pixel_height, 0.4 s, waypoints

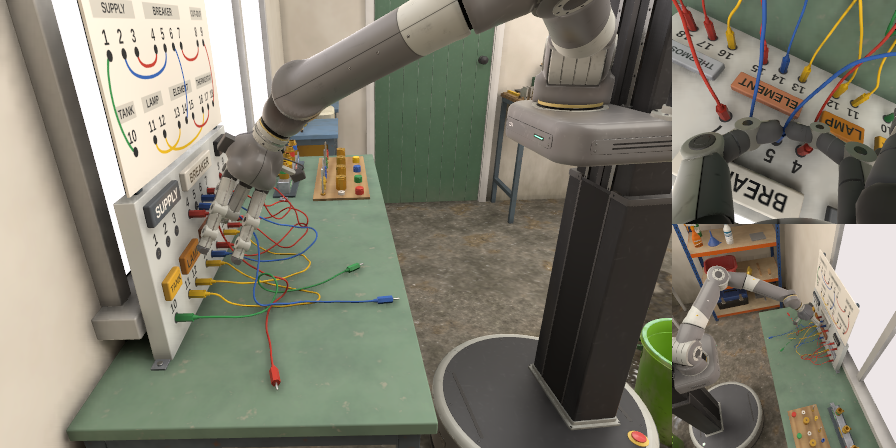R -233 310 775, -62 76 18, 16 34 -93, 2, tips 0 -14 158, 30 124 157, 0 12 160, -30 124 157. Camera 479, -2 41 91, 100 4 0

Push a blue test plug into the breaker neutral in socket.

R210207170500500500498t500509494i500496504m500483490r500495504
